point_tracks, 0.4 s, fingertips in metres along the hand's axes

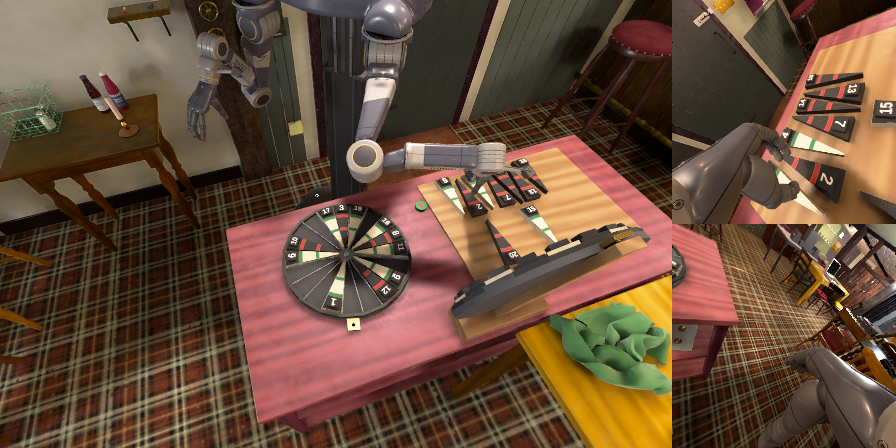R -403 -321 1100, 3 58 82, -50 72 -49, 96, tips 15 -12 123, 21 106 124, 4 106 125, -13 107 122, -28 104 102. L 432 -121 1033, 2 58 82, -36 77 -53, 37, tips 15 -21 125, 24 -72 125, 6 -72 125, -10 -40 66, -21 -39 59. Base. Camera 887, -3 -58 -82
0: (199.7, 93.1, 1.002)
1: (224.4, 115.8, 1.129)
2: (200.6, 136.1, 1.072)
3 thumb: (0.015, -0.012, 0.123)
4 index: (0.021, 0.106, 0.124)
5 middle: (0.004, 0.106, 0.125)
6 ring: (-0.013, 0.107, 0.122)
7 little: (-0.028, 0.104, 0.102)
10: (488.4, 155.0, 0.935)
11: (473.4, 190.4, 1.018)
12: (475.8, 177.5, 1.048)
13 thumb: (0.015, -0.021, 0.125)
14 index: (0.024, -0.072, 0.125)
15 middle: (0.006, -0.072, 0.125)
16 ring: (-0.010, -0.040, 0.066)
17 little: (-0.021, -0.039, 0.059)
base: (0.000, 0.000, 0.000)

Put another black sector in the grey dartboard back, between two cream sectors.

0: (199.8, 93.1, 1.002)
1: (224.5, 115.8, 1.128)
2: (200.7, 136.0, 1.072)
10: (510.3, 137.5, 0.983)
11: (498.3, 173.1, 1.064)
12: (492.3, 160.4, 1.097)
13 thumb: (0.015, -0.020, 0.125)
14 index: (0.024, -0.073, 0.125)
15 middle: (0.007, -0.073, 0.125)
